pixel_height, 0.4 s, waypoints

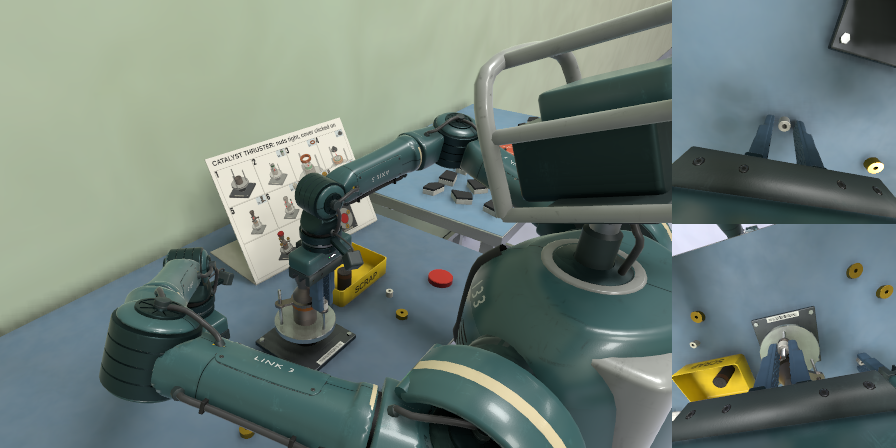R -24 547 671, 1 100 1, -64 1 -77, 14. L -238 654 629, -1 100 0, 78 0 -63, 28. Base. Camera 672, 0 50 86, 100 0 0

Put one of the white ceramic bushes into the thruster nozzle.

R322300124500500500514 L204361018500500500481 B500500500
